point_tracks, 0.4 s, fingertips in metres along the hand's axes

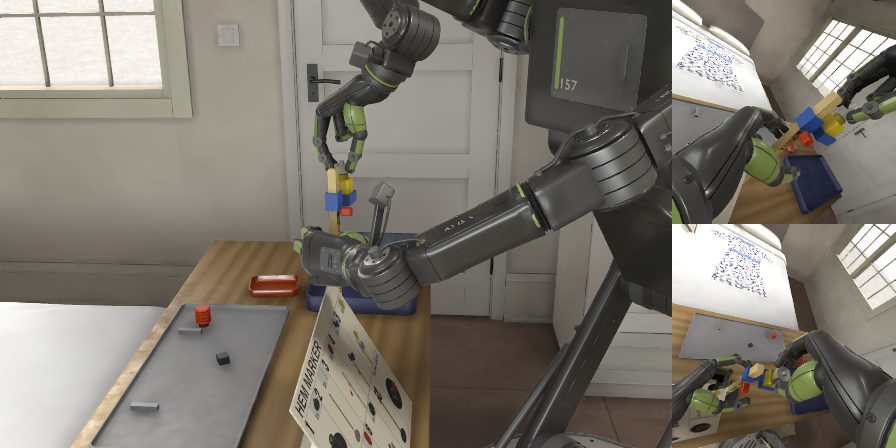R 6 -92 1178, -1 96 28, -83 -17 54, 18, tips 15 30 124, 24 60 125, 5 66 125, -10 43 56, -22 42 51. L 4 22 1188, 19 -12 97, 98 6 -19, 54, tips 15 -13 124, 24 -82 125, 7 -81 125, -10 -40 66, -21 -39 59. Base. Camera 712, -3 -93 -35
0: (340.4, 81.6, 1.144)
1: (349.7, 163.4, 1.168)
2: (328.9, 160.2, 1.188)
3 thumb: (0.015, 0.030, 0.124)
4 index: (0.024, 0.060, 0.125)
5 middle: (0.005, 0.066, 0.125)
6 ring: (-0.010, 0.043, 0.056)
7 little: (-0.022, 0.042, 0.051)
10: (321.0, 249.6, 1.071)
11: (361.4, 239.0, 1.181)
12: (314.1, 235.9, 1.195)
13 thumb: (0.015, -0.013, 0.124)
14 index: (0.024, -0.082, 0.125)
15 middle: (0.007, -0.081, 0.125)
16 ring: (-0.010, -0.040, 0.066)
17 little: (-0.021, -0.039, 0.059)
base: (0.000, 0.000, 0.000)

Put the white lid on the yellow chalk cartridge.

0: (340.4, 83.2, 1.145)
1: (345.5, 164.3, 1.173)
2: (332.9, 162.4, 1.185)
3 thumb: (0.015, 0.040, 0.121)
4 index: (0.024, 0.058, 0.124)
5 middle: (0.006, 0.058, 0.123)
14 index: (0.023, -0.082, 0.125)
15 middle: (0.006, -0.081, 0.125)
16 ring: (-0.010, -0.040, 0.065)
